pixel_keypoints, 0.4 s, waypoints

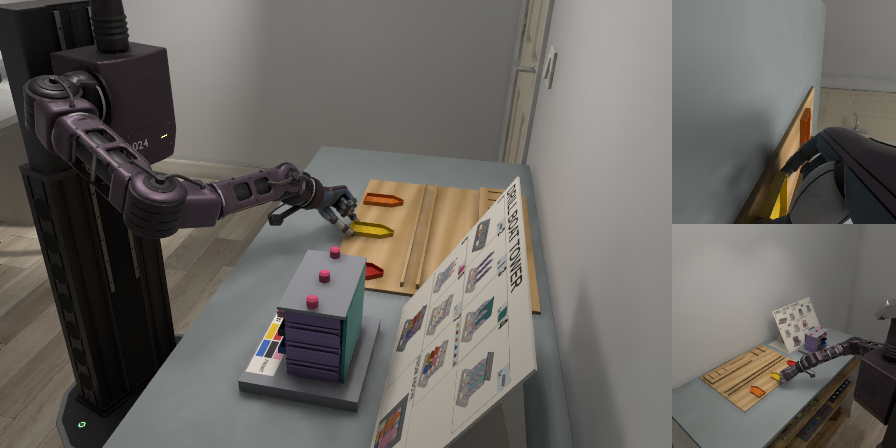R 35 3 1229, 72 68 17, 23 -45 86, 27, tips 13 11 104, 13 65 105, 6 37 54, -8 34 50, -18 33 45. Base. Camera 1419, 1 -88 -47

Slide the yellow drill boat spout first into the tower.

R461434454502500459506490450t501513498i501488498m500500499r499501498l500501499 B500500500
